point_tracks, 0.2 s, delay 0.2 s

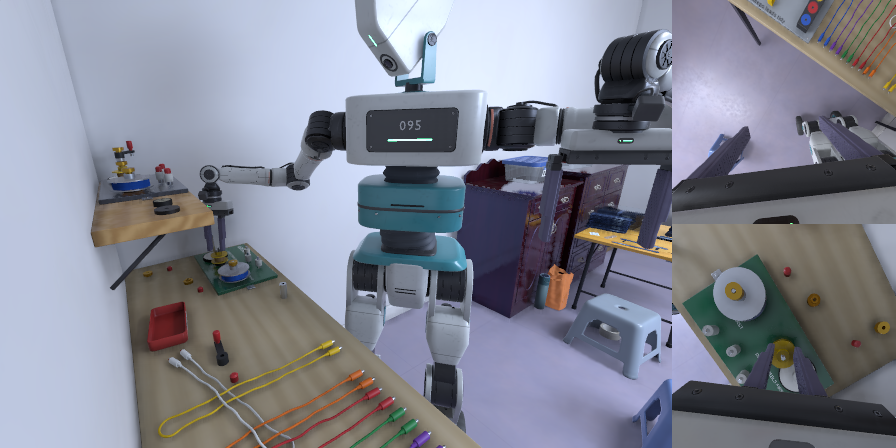R -429 83 1159, 1 98 19, -99 -1 11, 36. L 417 19 524, 3 95 32, -96 -6 27, 128. Base. Camera 515, -3 -95 -32
0: (212.5, 213.1, 1.137)
1: (222.7, 246.3, 1.156)
2: (207.9, 246.0, 1.162)
10: (610.7, 160.1, 0.485)
11: (541.0, 231.9, 0.544)
12: (648.9, 238.4, 0.503)
base: (0.000, 0.000, 0.000)

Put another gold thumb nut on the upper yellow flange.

0: (210.4, 213.5, 1.112)
1: (223.7, 244.6, 1.159)
2: (207.5, 245.8, 1.152)
10: (610.8, 160.1, 0.485)
11: (541.1, 231.9, 0.544)
12: (648.9, 238.4, 0.503)
